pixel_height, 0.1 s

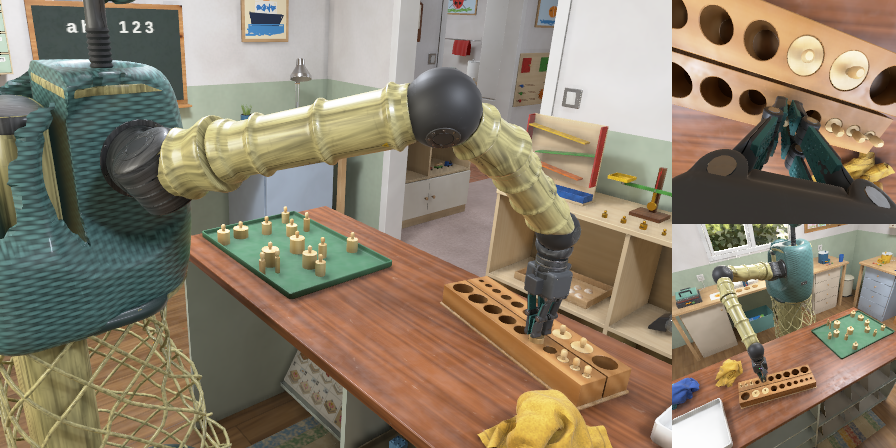R 468 634 1059, -1 100 -1, 43 0 -90, 5. Base. Camera 727, 1 36 93, 100 -3 0

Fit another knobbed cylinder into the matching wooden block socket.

R537328088500500500495 B500500500
